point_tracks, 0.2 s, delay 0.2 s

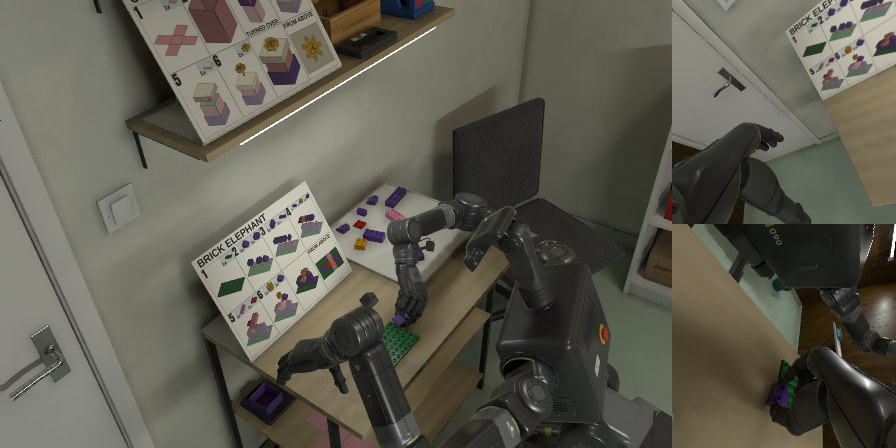R 178 243 1638, -36 88 33, 54 48 -69, 14, tips 15 27 124, 16 67 125, 7 44 69, -10 40 61, -21 40 55. L -39 307 1231, 7 79 60, 91 20 -37, 96, tips 15 12 123, 21 -106 124, 4 -106 125, -13 -107 122, -28 -104 102. Base. Camera 2001, -7 -79 -61
0: (421.1, 276.7, 1.598)
1: (398.8, 311.7, 1.649)
2: (406.7, 319.2, 1.626)
3: (0.015, 0.027, 0.124)
4: (0.016, 0.067, 0.125)
5: (0.007, 0.044, 0.069)
6: (-0.010, 0.040, 0.061)
7: (-0.021, 0.040, 0.055)
10: (309.4, 337.0, 1.158)
11: (342.0, 387.2, 1.210)
12: (289.2, 370.1, 1.252)
13: (0.015, 0.012, 0.123)
14: (0.021, -0.106, 0.124)
15: (0.004, -0.106, 0.125)
16: (-0.013, -0.107, 0.122)
17: (-0.028, -0.104, 0.102)
base: (0.000, 0.000, 0.000)

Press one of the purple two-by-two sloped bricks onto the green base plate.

0: (421.7, 272.3, 1.583)
1: (400.5, 308.2, 1.633)
2: (404.8, 312.9, 1.619)
3: (0.018, 0.051, 0.116)
4: (0.019, 0.045, 0.118)
5: (0.007, 0.044, 0.064)
6: (-0.010, 0.041, 0.056)
7: (-0.021, 0.041, 0.052)
10: (309.5, 336.8, 1.159)
11: (342.0, 387.1, 1.210)
12: (289.2, 370.0, 1.252)
